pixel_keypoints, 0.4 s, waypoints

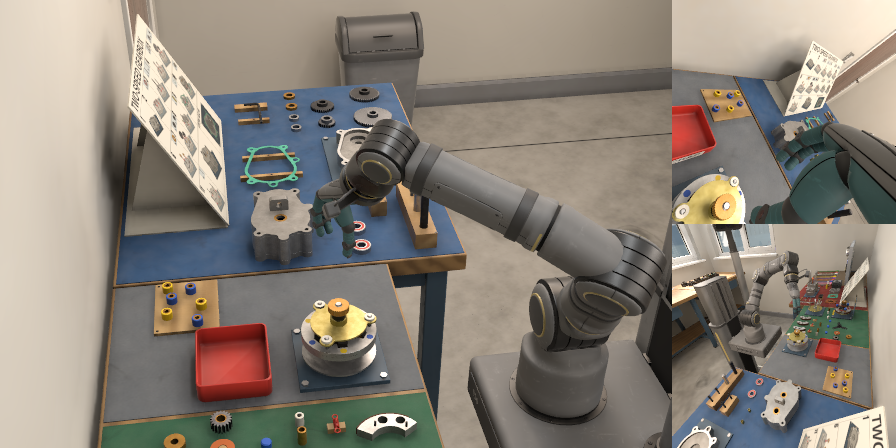R -1 21 1301, 1 83 56, -51 -48 71, 49, tips 13 9 104, 20 70 105, 5 70 105. Base. Camera 979, -1 -83 -56

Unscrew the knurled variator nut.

R499441516502568514497528516t500501500i500499500m500498499 B500500500
